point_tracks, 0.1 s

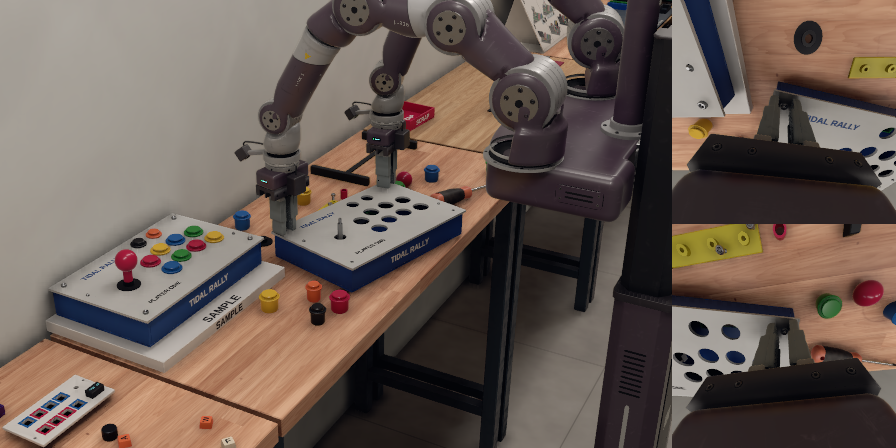R 106 -94 2033, 2 90 44, 46 -40 80, 17. L -99 2 1843, 1 90 44, 66 -34 67, 17. Base. Camera 893, -1 -90 -44
0: (385.6, 124.8, 1.980)
1: (381.5, 181.7, 2.019)
2: (388.8, 175.3, 2.048)
10: (281.3, 166.1, 1.790)
11: (290.0, 220.7, 1.856)
12: (276.6, 227.3, 1.831)
base: (0.000, 0.000, 0.000)

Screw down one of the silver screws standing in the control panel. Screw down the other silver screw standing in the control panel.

0: (386.1, 124.8, 1.980)
1: (381.8, 179.6, 2.028)
2: (388.9, 177.1, 2.039)
10: (281.0, 166.2, 1.790)
11: (287.9, 223.1, 1.847)
12: (278.3, 225.2, 1.839)
